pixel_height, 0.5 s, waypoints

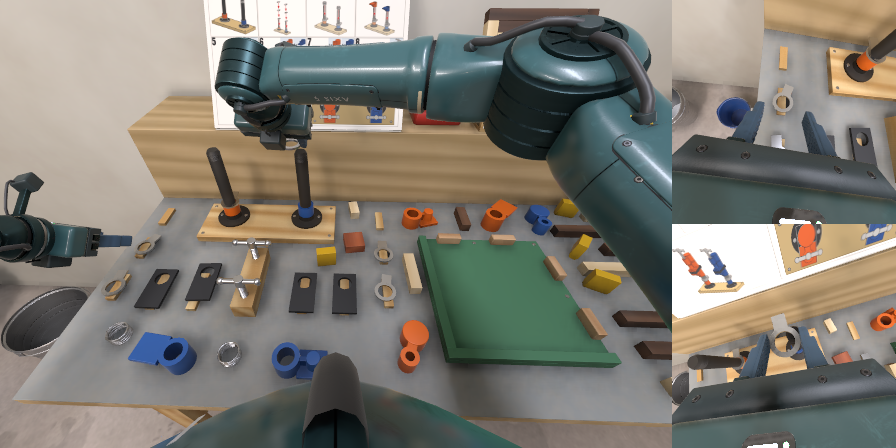R -87 254 493, 7 73 68, 99 0 -11, 41. L -442 401 374, 11 73 67, 99 0 -16, 54. Base. Head 0 44. Camera 488, 0 69 72, 100 0 0

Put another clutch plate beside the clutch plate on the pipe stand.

R299144217500501500492 L125234068500498500500 B500500500
